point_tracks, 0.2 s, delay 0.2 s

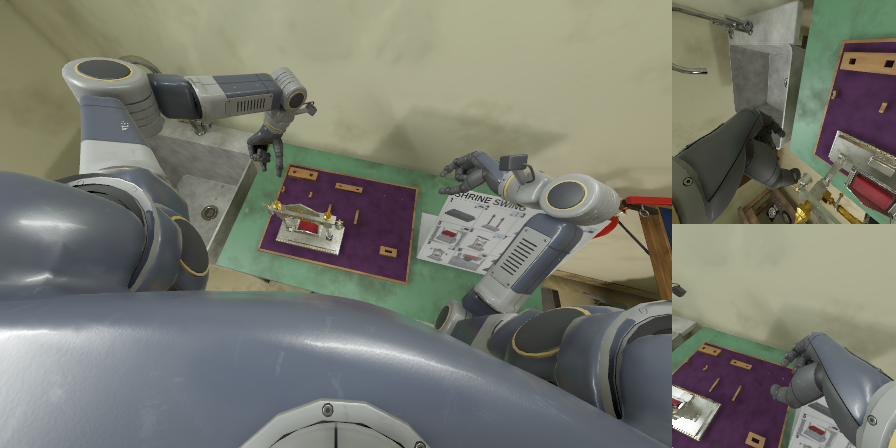R 260 -102 535, -53 20 83, 23 -90 36, 19, tips 15 23 125, 15 70 126, 6 43 74, -10 40 66, -21 39 60. L -196 -165 679, -5 88 47, 77 33 -55, 37, tips 15 -11 125, 15 -82 126, 6 -43 74, -10 -40 66, -22 -40 59. Base. Head 13 68. Camera 824, 0 -37 -93
0: (501.2, 158.5, 0.436)
1: (443.5, 187.3, 0.528)
2: (444.4, 173.7, 0.542)
3: (0.015, 0.023, 0.125)
4: (0.015, 0.070, 0.126)
5: (0.006, 0.043, 0.074)
6: (-0.010, 0.040, 0.066)
7: (-0.021, 0.039, 0.060)
10: (266.4, 125.5, 0.623)
11: (276.1, 170.4, 0.664)
12: (264.7, 166.7, 0.695)
13: (0.015, -0.011, 0.125)
14: (0.015, -0.082, 0.126)
15: (0.006, -0.043, 0.074)
16: (-0.010, -0.040, 0.066)
17: (-0.022, -0.040, 0.059)
base: (0.000, 0.000, 0.000)
head: (0.233, 1.192)

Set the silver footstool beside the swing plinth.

0: (501.2, 158.6, 0.436)
1: (443.6, 187.3, 0.528)
2: (444.5, 173.8, 0.542)
4: (0.015, 0.069, 0.126)
5: (0.006, 0.044, 0.074)
7: (-0.021, 0.039, 0.059)
10: (262.4, 120.5, 0.615)
11: (272.2, 166.3, 0.654)
12: (261.4, 162.7, 0.687)
14: (0.015, -0.083, 0.126)
